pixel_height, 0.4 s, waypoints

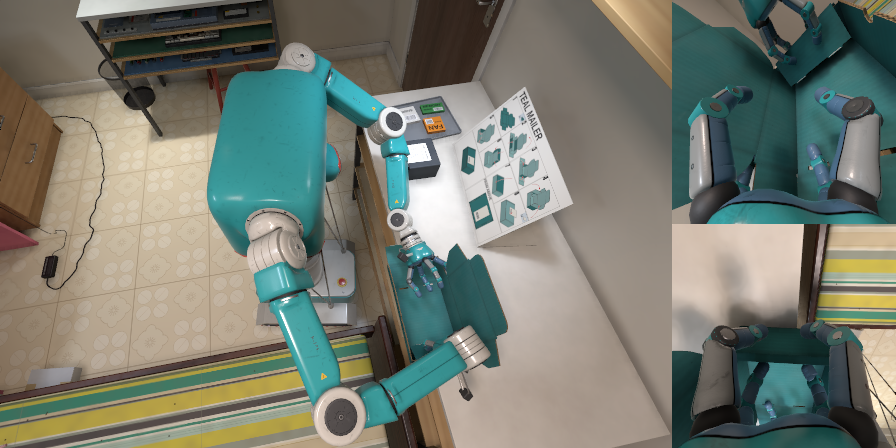R 268 955 99, 4 100 2, -82 2 57, 58, tips 0 -32 123, 32 0 123, 0 40 124, -35 0 124. L 271 951 289, 41 19 -89, -91 6 -41, 88, tips 0 50 123, 51 0 123, 0 -51 123, -50 0 124. Base. Camera 1014, -1 89 46, 100 1 0

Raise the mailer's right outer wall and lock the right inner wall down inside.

R448362083499500505491t500500500i501500500m500491499r503500499 L432286051499500501497i500500500m500503500r467500489
